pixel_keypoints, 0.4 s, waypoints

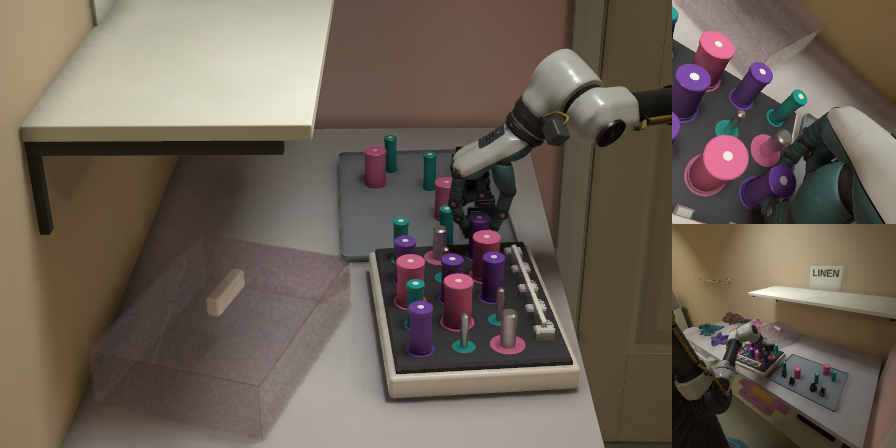R 196 -4 1536, 2 89 46, -100 -2 8, 14, tips 15 26 124, 15 66 125, 6 45 63, -10 42 56, -22 42 51. Base. Camera 826, -3 -88 -47

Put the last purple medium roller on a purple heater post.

R644375500656495500625494500t500495500i500504500m500500500r500500500l501499500 B500500500
